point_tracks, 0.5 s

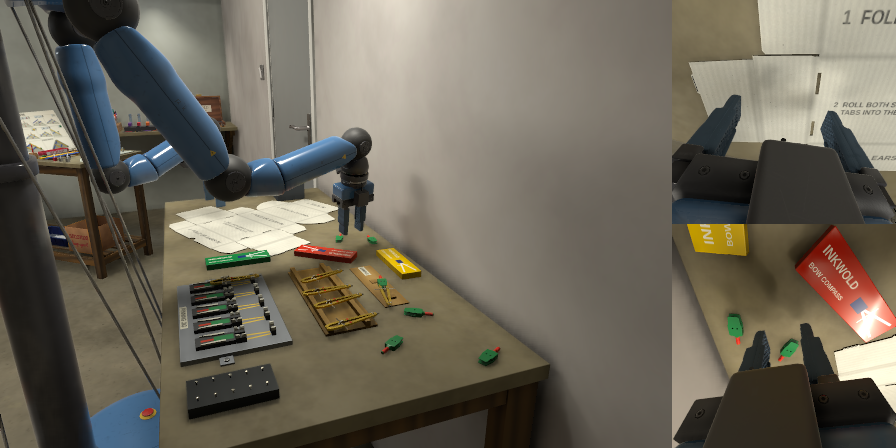R 40 8 1197, -4 89 45, -85 21 -49, 38. L -389 -79 1484, 2 95 31, 55 25 -80, 94. Base. Camera 441, -2 -95 -31
0: (352.8, 183.0, 1.142)
1: (359.4, 223.7, 1.211)
2: (340.9, 228.5, 1.183)
10: (210.2, 161.5, 1.447)
11: (220.2, 202.4, 1.439)
12: (208.0, 194.9, 1.530)
base: (0.000, 0.000, 0.000)

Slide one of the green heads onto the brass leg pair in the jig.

0: (372.0, 187.2, 1.188)
1: (378.3, 226.4, 1.255)
2: (358.3, 228.8, 1.239)
